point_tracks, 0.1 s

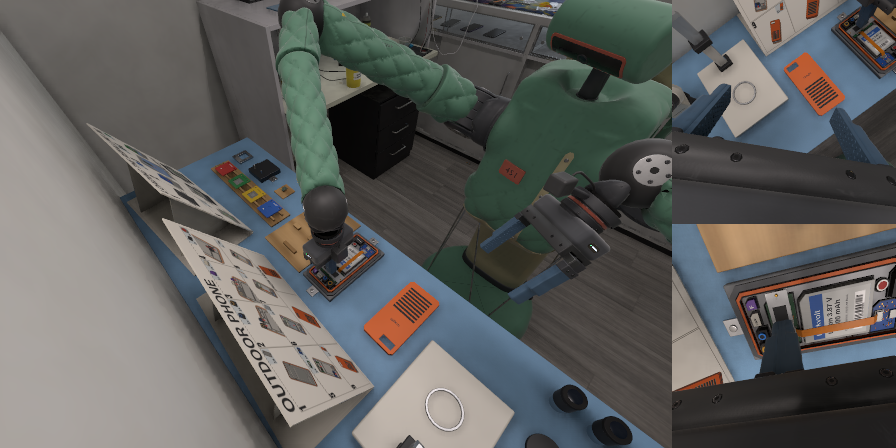R -12 106 734, 4 66 75, 73 -54 43, 0. L 266 69 479, -62 64 45, 7 -53 85, 110. Base. Camera 1483, -4 -66 -75
0: (327.2, 235.9, 0.644)
1: (327.2, 269.0, 0.730)
2: (333.3, 264.1, 0.738)
10: (576.1, 217.6, 0.425)
11: (487.2, 242.7, 0.534)
12: (520.7, 296.4, 0.424)
base: (0.000, 0.000, 0.000)

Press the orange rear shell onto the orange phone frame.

0: (329.7, 233.5, 0.637)
1: (328.5, 268.4, 0.721)
2: (335.9, 261.6, 0.733)
10: (576.4, 217.4, 0.425)
11: (487.5, 242.7, 0.534)
12: (521.1, 296.2, 0.424)
